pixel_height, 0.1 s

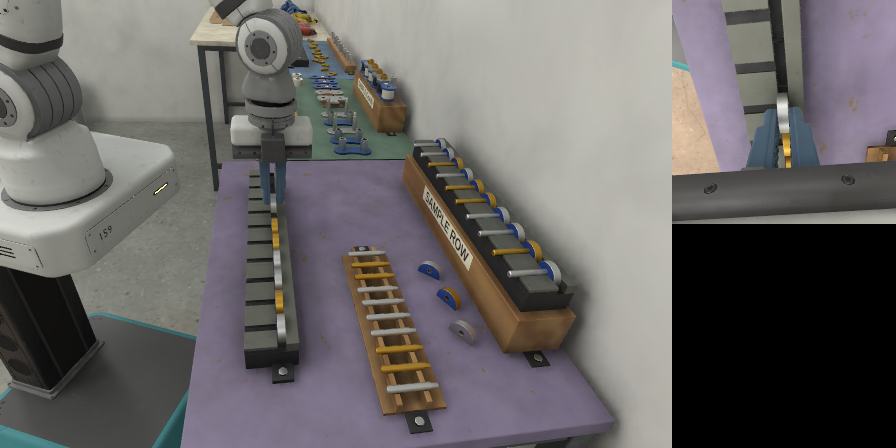R -77 336 558, 0 100 0, 99 0 16, 9. Camera 404, 4 57 82, 100 -7 0

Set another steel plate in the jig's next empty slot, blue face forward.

R272195066500500500491
